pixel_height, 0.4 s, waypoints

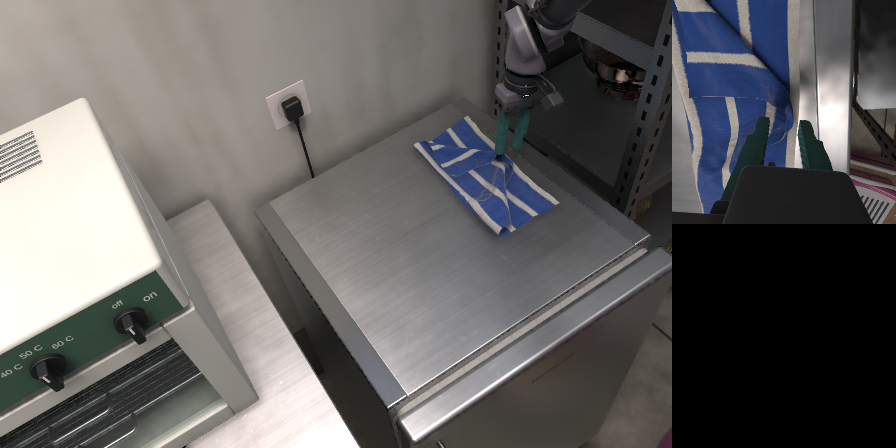R 197 793 822, -13 99 -5, 94 14 32, 27. Camera 843, -14 76 64, 98 18 0

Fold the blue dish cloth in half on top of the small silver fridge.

R504158067502533489500
